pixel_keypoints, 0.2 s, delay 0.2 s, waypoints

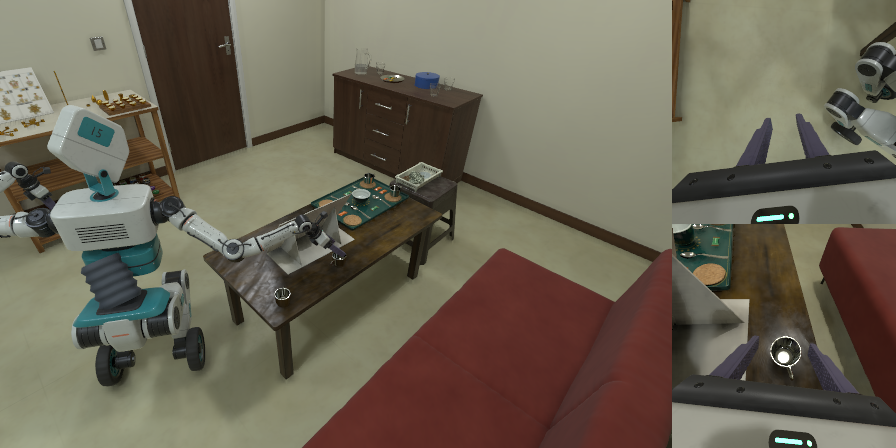R 5 112 1780, 55 44 71, 48 53 -70, 92. L -1292 -56 1767, 12 65 75, 84 33 -42, 45. Base. Camera 1245, 2 -81 -59

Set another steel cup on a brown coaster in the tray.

R486520503495526503507546503 L205454500227484500220477500 B499500500
